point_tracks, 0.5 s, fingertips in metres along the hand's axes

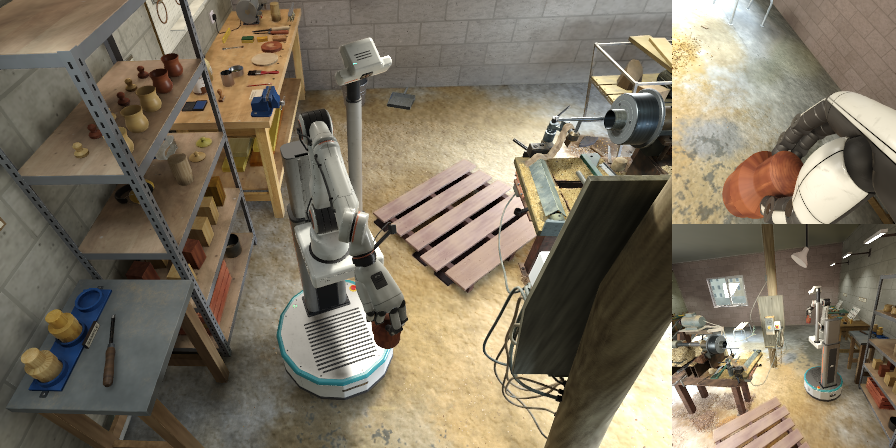R 143 261 1167, 6 70 71, 47 61 -64, 47, tips 21 30 176, 34 99 178, 9 98 178, -15 61 79, -31 60 72. Base. Camera 1387, -5 -69 -72
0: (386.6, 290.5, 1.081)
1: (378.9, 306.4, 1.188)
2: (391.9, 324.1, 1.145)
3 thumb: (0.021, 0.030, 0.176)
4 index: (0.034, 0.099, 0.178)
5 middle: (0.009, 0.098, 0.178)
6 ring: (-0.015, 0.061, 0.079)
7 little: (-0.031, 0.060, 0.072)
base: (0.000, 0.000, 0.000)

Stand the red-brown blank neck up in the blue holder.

0: (386.5, 290.2, 1.080)
1: (380.2, 308.0, 1.182)
2: (390.4, 321.9, 1.149)
3 thumb: (0.024, 0.060, 0.169)
4 index: (0.031, 0.082, 0.174)
5 middle: (0.009, 0.086, 0.174)
base: (0.075, -0.001, -0.301)
